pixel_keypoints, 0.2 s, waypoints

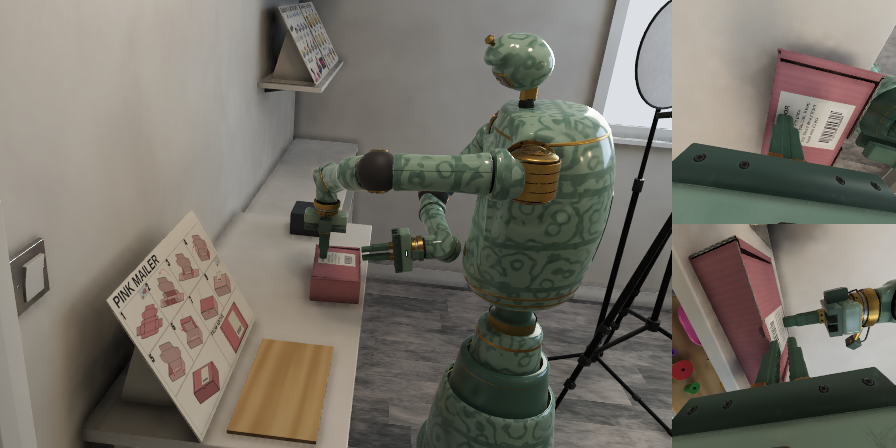R 81 79 1605, -99 9 6, -11 -93 -36, 12. L -34 79 1609, -7 93 37, 100 9 -1, 0. Base. Camera 1551, 7 -93 -37

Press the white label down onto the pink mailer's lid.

R574543504531557504529541504 L490481500492544500482543500 B500500500
